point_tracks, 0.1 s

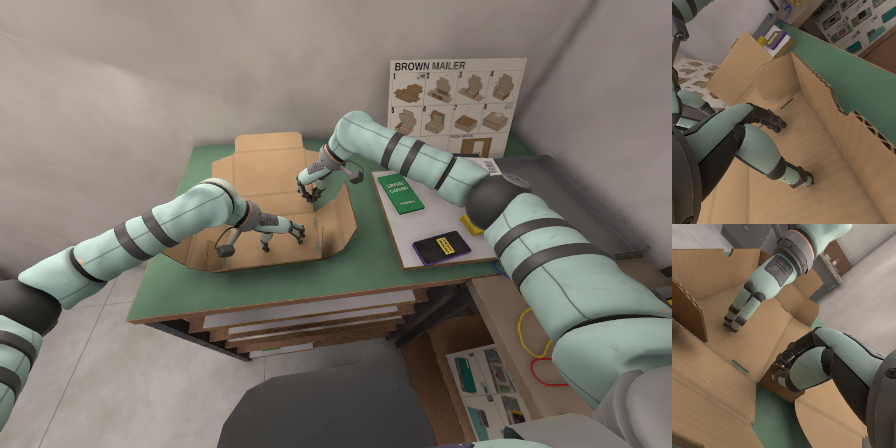R -62 -66 594, -2 59 81, -100 6 -7, 0, tips 11 32 103, 18 41 104, 2 42 105. L -131 50 568, -1 59 81, -95 25 -20, 72, tips 13 3 104, 18 -80 105, 4 -83 105. Base. Head -8 44. Camera 503, 2 -60 -80
0: (307.9, 160.3, 0.497)
1: (315.1, 197.4, 0.594)
2: (307.4, 197.8, 0.593)
3: (0.011, 0.032, 0.103)
4: (0.018, 0.041, 0.104)
5: (0.002, 0.042, 0.105)
10: (272.5, 213.0, 0.471)
11: (264.1, 248.1, 0.559)
12: (300.6, 238.2, 0.577)
13: (0.013, 0.003, 0.104)
14: (0.018, -0.080, 0.105)
15: (0.004, -0.083, 0.105)
base: (0.000, 0.000, 0.000)
head: (-0.138, 0.766)

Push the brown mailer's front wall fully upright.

0: (308.0, 162.6, 0.494)
1: (315.2, 199.7, 0.591)
2: (307.3, 200.1, 0.590)
3: (0.016, 0.055, 0.092)
4: (0.016, 0.028, 0.097)
5: (0.004, 0.031, 0.099)
10: (272.3, 217.0, 0.481)
11: (264.8, 250.9, 0.570)
12: (300.2, 241.0, 0.587)
13: (0.014, 0.000, 0.105)
15: (0.003, -0.085, 0.105)
head: (-0.136, 0.767)
